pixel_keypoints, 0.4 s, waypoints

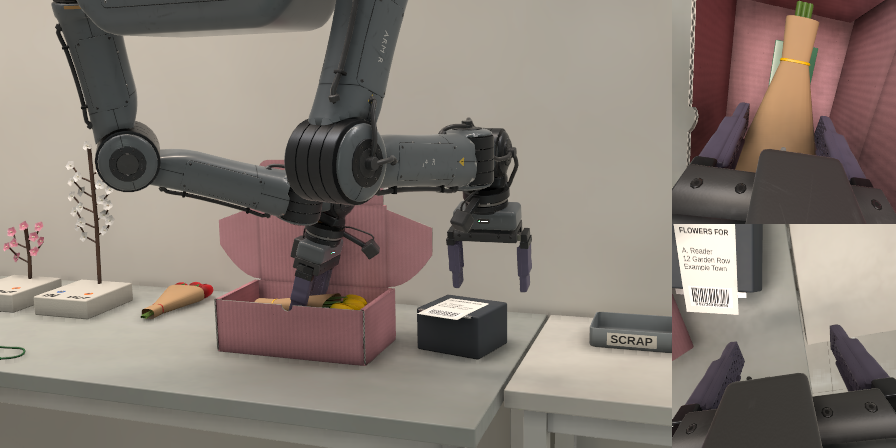R 241 87 1413, 11 93 35, 92 4 -38, 94. L -51 142 1608, -22 94 27, 38 -17 91, 72. Base. Camera 486, -3 -99 -17

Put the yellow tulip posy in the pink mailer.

R649474500 L486553503482635507458659499
